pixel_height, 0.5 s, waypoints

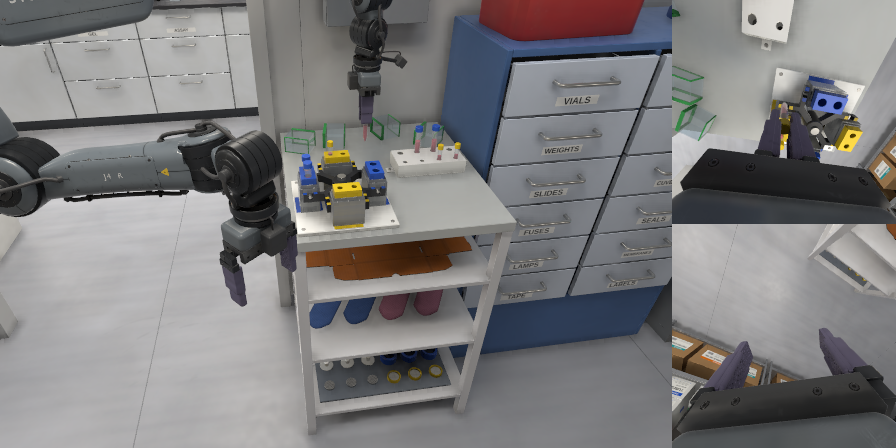R -118 503 543, 0 100 0, 67 0 74, 94. L 72 478 1121, 0 100 0, 15 0 -99, 15. Base. Camera 679, -1 59 81, 100 1 0

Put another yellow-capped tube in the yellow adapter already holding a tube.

R264277176 L342124186500500500485 B500500500
